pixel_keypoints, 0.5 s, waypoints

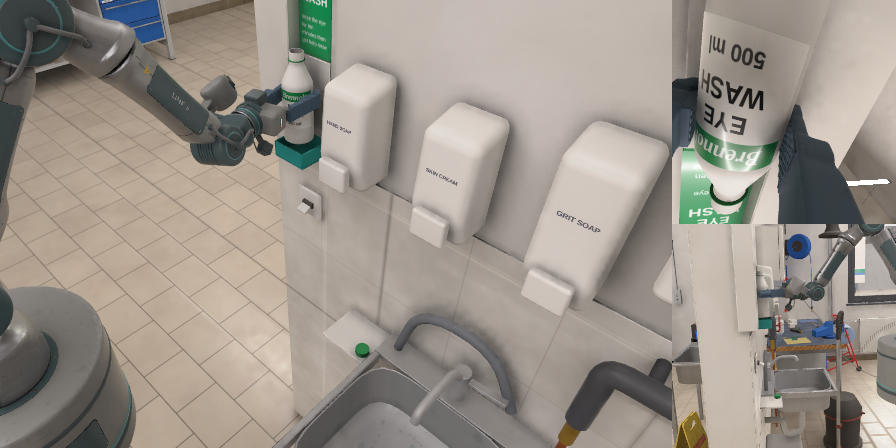R -107 -287 1099, 43 -58 69, -90 -29 31, 65. Camera 1950, 2 -77 -64

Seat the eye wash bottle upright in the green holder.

R421359522466328521435316519
